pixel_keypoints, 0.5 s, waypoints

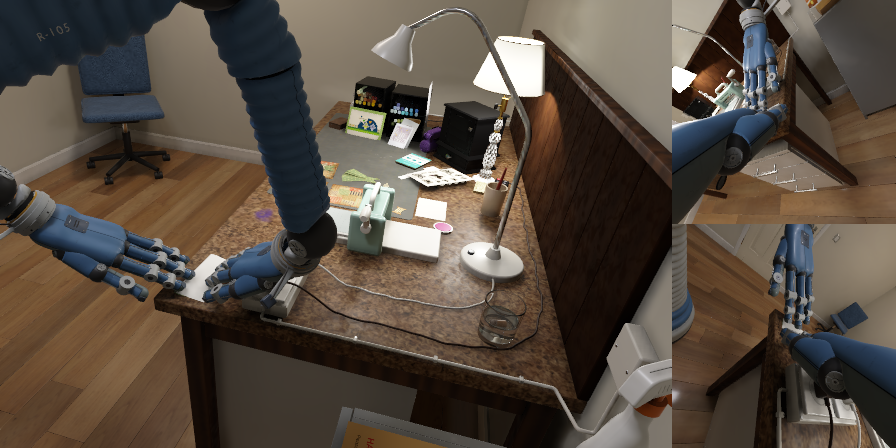R -141 196 988, 9 77 63, -79 -34 52, 46, tips 92 165 118, 47 229 154, 8 245 162, -31 231 155. L -496 152 1015, -8 74 66, -99 4 -17, 46, tips 92 -165 118, 47 -229 154, 8 -245 162, -30 -231 155. Camera 1428, 8 -86 -51

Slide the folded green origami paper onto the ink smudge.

R421578502444646501424628499t500500500i500497502m501498502r500500500 L285512567283570562310568561t500500501i499500500m500500500
